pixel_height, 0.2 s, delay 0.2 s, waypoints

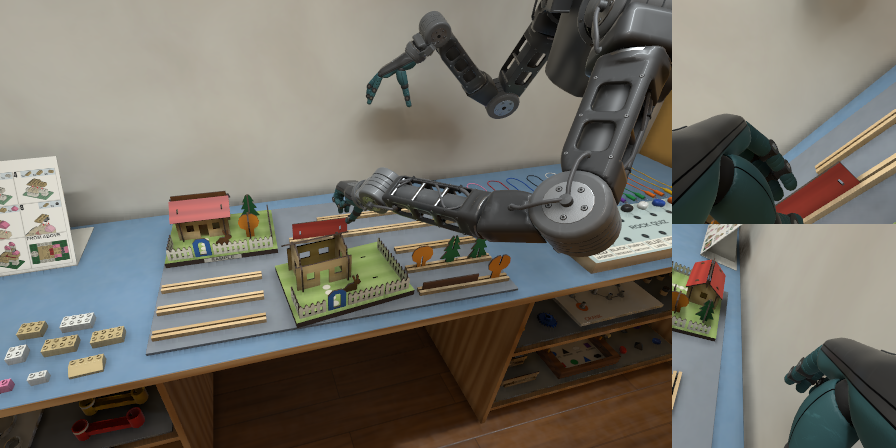R 159 348 1154, 0 100 0, -97 0 26, 96, tips 15 -12 123, 21 106 124, 4 106 125, -13 107 122. L 29 542 836, -24 94 24, 31 31 -90, 20, tips 15 -29 124, 24 -65 125, 6 -64 125, -10 -40 67. Base. Camera 705, 0 57 82, 100 0 0

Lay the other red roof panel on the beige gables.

R388100357500500500500 L354208140468502505501t500500500i500500500m499500500r500500500 B500500500
